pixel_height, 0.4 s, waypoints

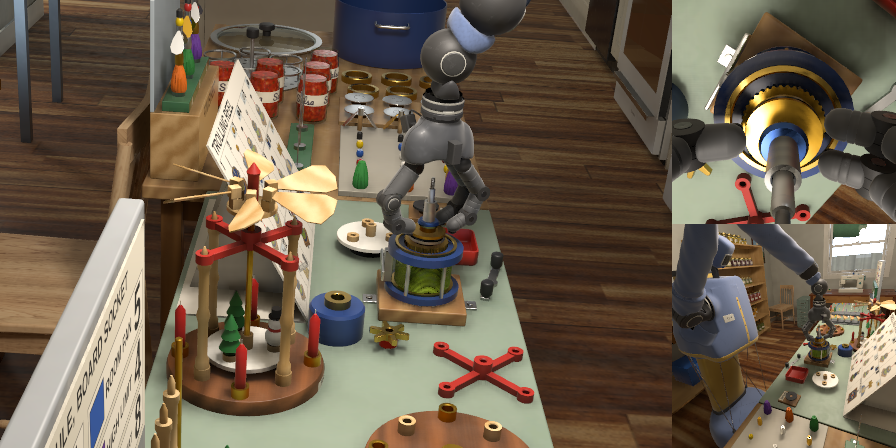R 182 682 1503, -1 100 0, 88 0 48, 48, tips 0 -36 158, 15 35 160, -15 35 161. Base. Camera 807, 3 41 91, 100 -7 0

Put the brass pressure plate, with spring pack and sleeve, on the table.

R426228125500500500498t500502500i500498500m500498499 B500500500
